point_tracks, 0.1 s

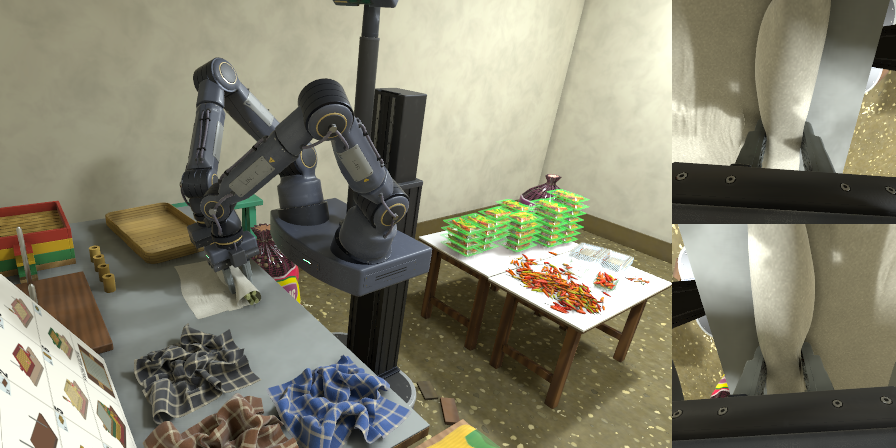R -298 97 1227, 11 86 50, -83 35 -44, 33. L -229 144 1131, 11 86 49, 83 -35 44, 33. Base. Camera 1390, 7 -92 -39
0: (209.5, 220.3, 1.167)
1: (229.9, 256.3, 1.238)
2: (210.8, 264.3, 1.215)
10: (228.7, 241.0, 1.072)
11: (249.5, 278.8, 1.143)
12: (229.3, 287.9, 1.119)
base: (0.000, 0.000, 0.000)

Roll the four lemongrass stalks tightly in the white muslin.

0: (202.3, 222.2, 1.159)
1: (228.5, 254.3, 1.235)
2: (211.4, 264.1, 1.217)
10: (221.4, 242.9, 1.064)
11: (248.2, 276.7, 1.139)
12: (229.9, 287.5, 1.121)
